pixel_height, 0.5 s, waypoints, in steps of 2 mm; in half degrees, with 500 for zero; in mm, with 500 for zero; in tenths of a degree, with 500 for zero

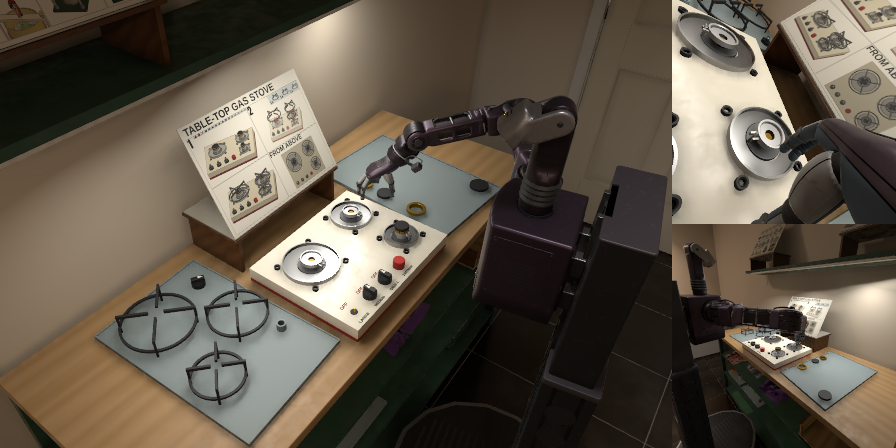R 113 965 1302, -1 100 0, -100 -1 -6, 69, tips 13 -2 105, 20 80 105, 5 80 106, -9 34 55, -18 33 49. Base. Camera 1873, 0 64 77, 100 0 0

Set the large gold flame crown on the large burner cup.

R417198428500501499500t500500500i500500500m500500500r500500501l500500500 B500500500
